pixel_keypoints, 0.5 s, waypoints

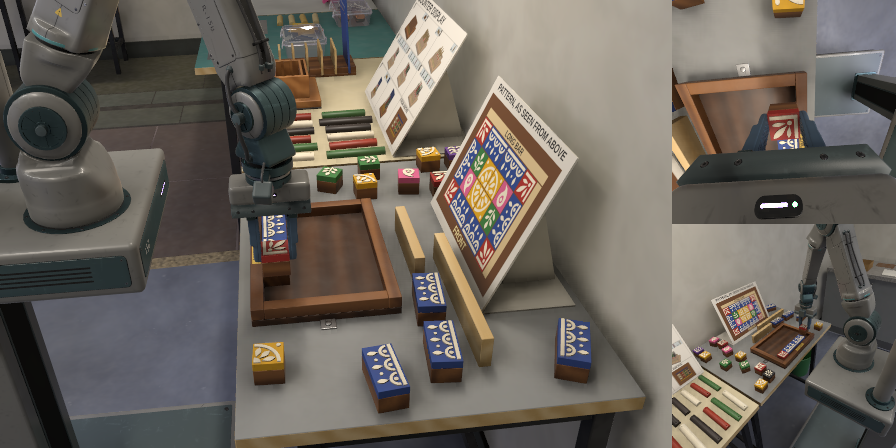R -90 40 989, 3 86 51, -99 8 -8, 40. Base. Camera 640, -3 -86 -52

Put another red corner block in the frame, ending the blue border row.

R434473525458573523424578524 B500500500
